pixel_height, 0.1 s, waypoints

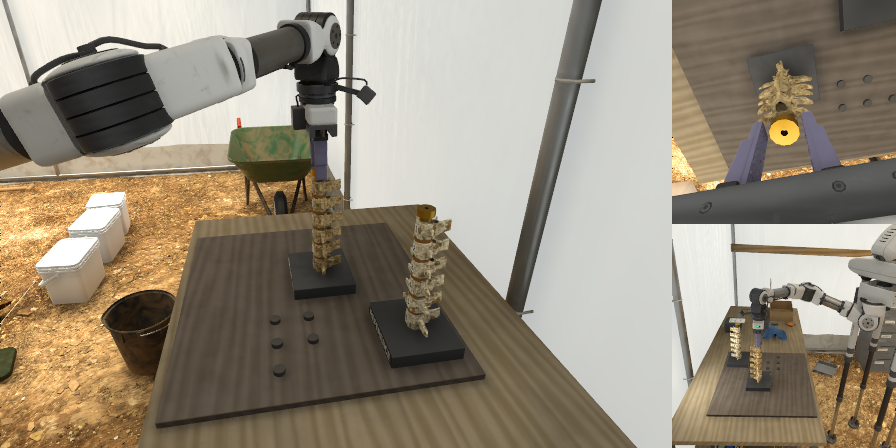R -31 253 731, 0 100 1, 20 1 -98, 36. Base. Camera 502, 0 45 89, 100 0 0

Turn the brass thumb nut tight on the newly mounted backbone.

R318168249499443500500 B500500500
